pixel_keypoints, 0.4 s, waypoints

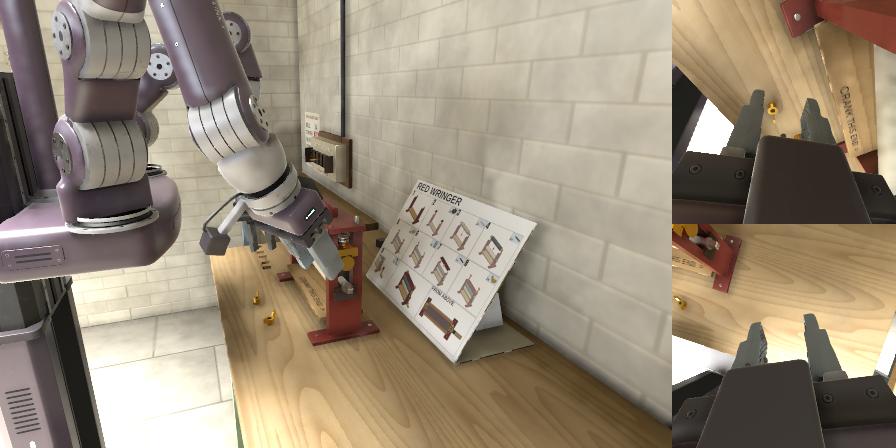R -22 50 570, 38 67 64, 72 22 -66, 40. L -186 55 1078, 16 96 23, 95 -9 -29, 40. Base. Camera 499, -1 -95 -30

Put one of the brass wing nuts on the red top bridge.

R442461503468546501498564501 L415516431430587449406587433
